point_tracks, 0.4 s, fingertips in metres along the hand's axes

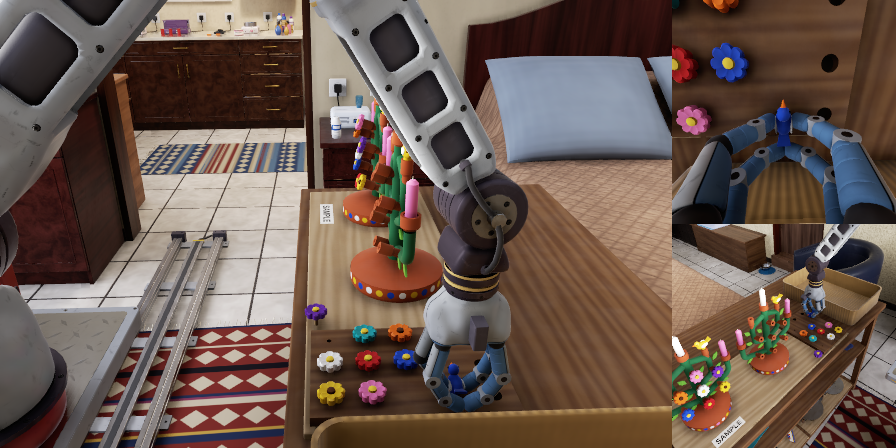R 151 205 649, 2 91 42, 100 -4 3, 13, tips 18 -14 146, 18 15 146, -18 7 142, -18 -5 143. Base. Camera 512, -1 -91 -42
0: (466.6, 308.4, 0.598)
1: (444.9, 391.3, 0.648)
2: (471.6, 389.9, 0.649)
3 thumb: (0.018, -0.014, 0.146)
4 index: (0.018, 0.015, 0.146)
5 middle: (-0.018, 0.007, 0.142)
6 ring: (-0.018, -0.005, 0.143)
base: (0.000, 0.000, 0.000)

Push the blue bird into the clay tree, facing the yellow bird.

0: (466.1, 278.5, 0.587)
1: (449.5, 365.0, 0.637)
2: (465.8, 363.9, 0.639)
3 thumb: (0.018, -0.001, 0.141)
4 index: (0.018, -0.003, 0.138)
5 middle: (-0.018, -0.002, 0.139)
6 ring: (-0.018, 0.004, 0.137)
